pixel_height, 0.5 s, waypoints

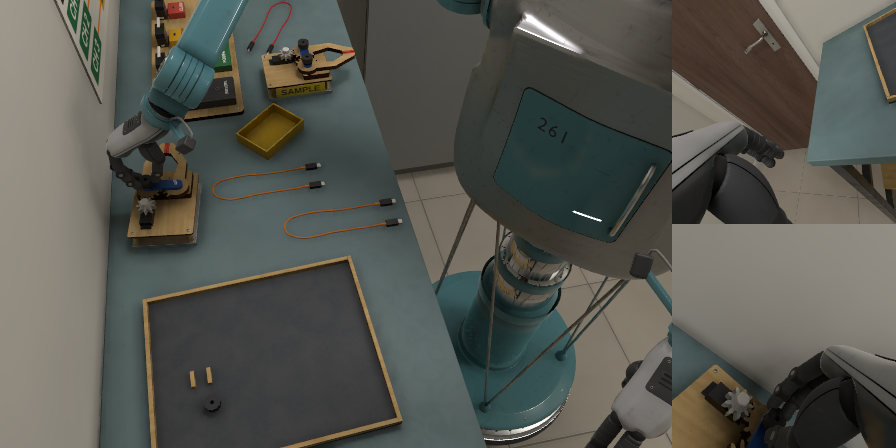R -321 731 621, 0 100 -1, -100 0 -5, 13, tips 11 32 124, 25 60 126, 6 60 125. L 316 664 196, 0 100 0, 62 0 79, 96, tips 15 12 123, 21 -106 124, 4 -106 125. Base. Camera 814, 0 81 58, 100 0 0

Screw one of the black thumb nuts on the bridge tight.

R144177083501517500487t510528489i496484494m499487494 L610423150 B500500500
